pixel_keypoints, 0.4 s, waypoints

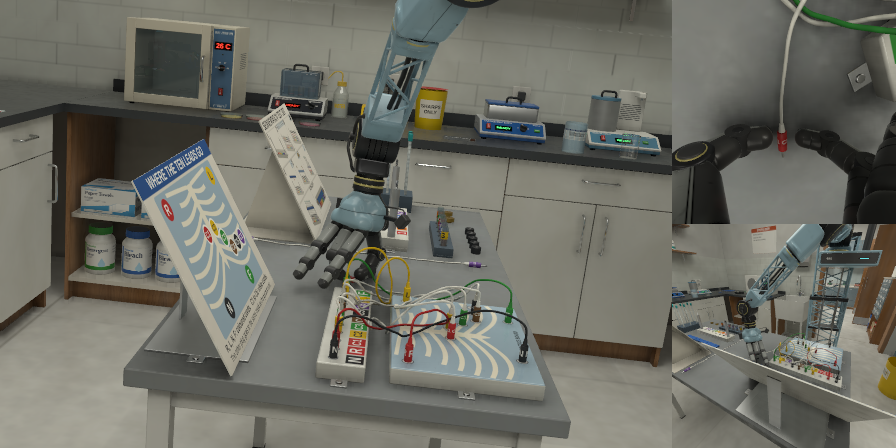R 30 109 1641, -17 97 14, -62 1 -78, 24, tips 0 -25 157, 30 125 157, 0 23 160, -30 125 157. Camera 1298, 9 -97 -24

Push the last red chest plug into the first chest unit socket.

R525494500520582498509584502t500505501i500500500m500495500r500500500
